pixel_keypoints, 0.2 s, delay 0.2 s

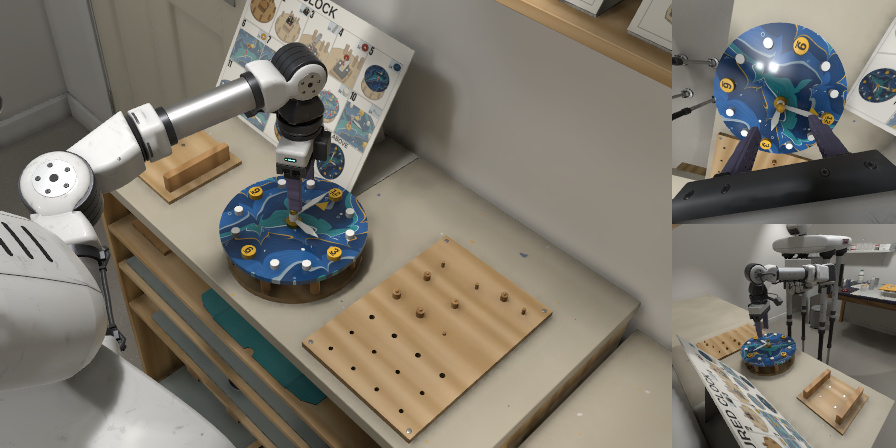R -55 -59 1288, -1 70 72, 23 -70 68, 67. Base. Camera 1020, 2 -70 -72

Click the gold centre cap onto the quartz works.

R500300450492425451506367456 B500500500
